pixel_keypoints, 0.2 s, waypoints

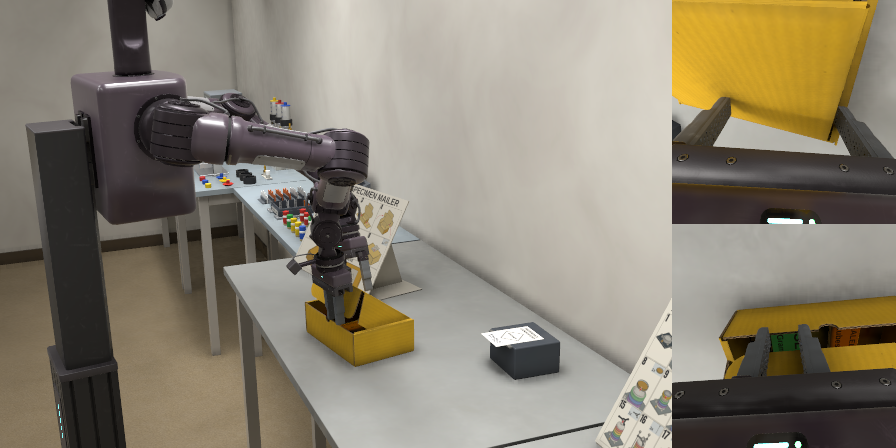R 0 212 1897, 10 95 30, -48 -22 85, 29. L 52 156 2046, 19 98 -4, -42 12 90, 108. Base. Camera 813, -4 -96 -27

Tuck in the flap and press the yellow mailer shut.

R495565501507642499495631502 L511526499508598502532596499 B500500500
